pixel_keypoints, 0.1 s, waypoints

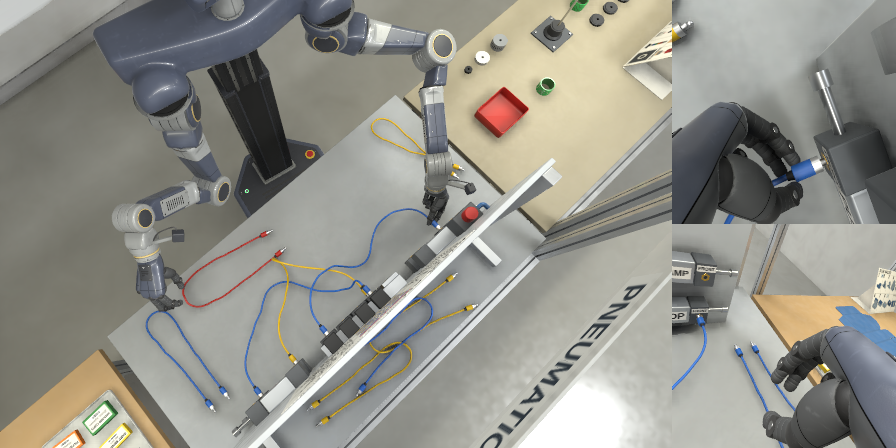R -408 180 1060, 24 45 86, -10 90 -43, 27, tips 15 26 124, 24 68 126, 6 68 125, -10 41 66, -22 39 60. L 304 -13 1305, -23 86 46, -52 29 -80, 11, tips 15 -32 124, 24 -59 126, 6 -57 125, -10 -41 66, -21 -39 59. Base. Camera 2173, 0 -24 -97

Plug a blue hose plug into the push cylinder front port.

R313579500345589500340615500 L608442497594495500597491494t500501500i500502500m500505500r500500500l501500500 B500500500
